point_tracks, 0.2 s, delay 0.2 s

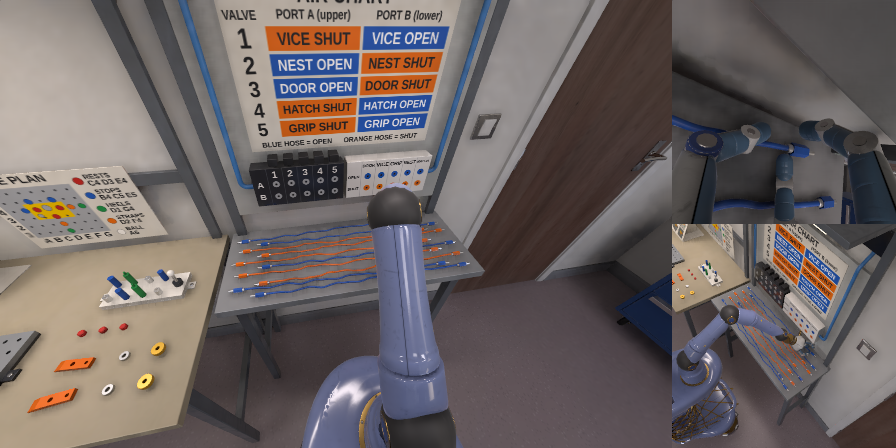R 277 -37 950, 29 2 96, 92 -27 -28, 33, tips 0 -23 146, 22 13 146, -21 13 147. Base. Head -10 41. Camera 617, 0 -75 -66
0: (399.8, 212.4, 0.835)
1: (394.0, 215.9, 0.957)
2: (406.5, 212.5, 0.942)
3: (0.000, -0.023, 0.146)
4: (0.022, 0.013, 0.146)
5: (-0.021, 0.013, 0.147)
base: (0.000, 0.000, 0.000)
head: (-0.176, 0.717)

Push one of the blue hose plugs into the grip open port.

0: (400.8, 213.5, 0.838)
1: (396.1, 216.7, 0.958)
2: (406.3, 213.8, 0.946)
3: (0.000, -0.018, 0.147)
4: (0.018, 0.010, 0.146)
5: (-0.017, 0.010, 0.147)
